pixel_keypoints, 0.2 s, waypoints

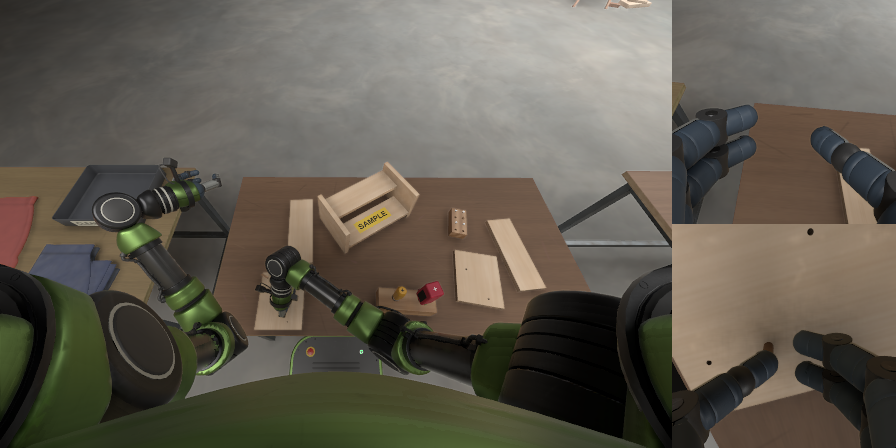R -165 266 837, -4 45 89, 18 -88 45, 10, tips 0 -13 143, 12 15 147, -12 14 147. L -368 -131 686, 0 -49 87, 100 0 0, 35, tips 0 27 146, 12 -26 147, -12 -26 147. Base. Head 0 60. Camera 909, 0 -50 -87

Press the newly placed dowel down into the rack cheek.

R447605517451623513454605518t500491506i500500500m500500500 L346453502379429502359429502t500500500i500500500m500500500 B500500500 E499500
